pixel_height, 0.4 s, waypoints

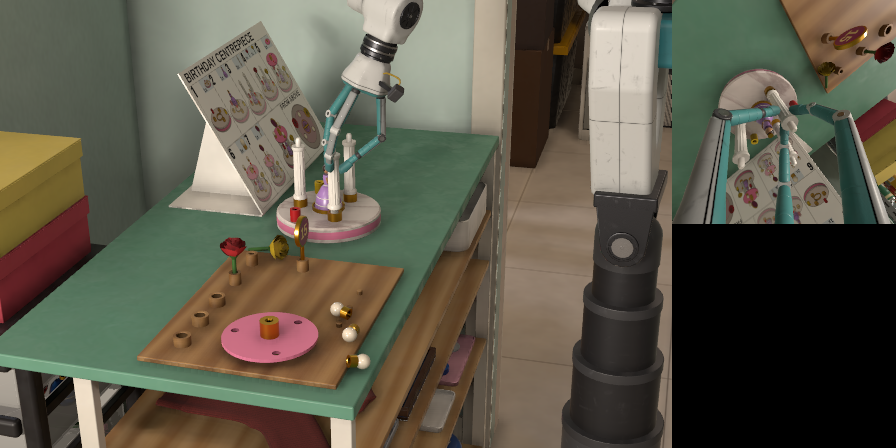R -17 682 1834, -36 93 -5, -93 -36 -7, 15, tips 0 -13 198, 12 8 198, -12 7 198. Camera 813, -1 40 92, 100 2 0

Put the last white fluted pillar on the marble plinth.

R334169121500500502485t500508497i486495495m514495495
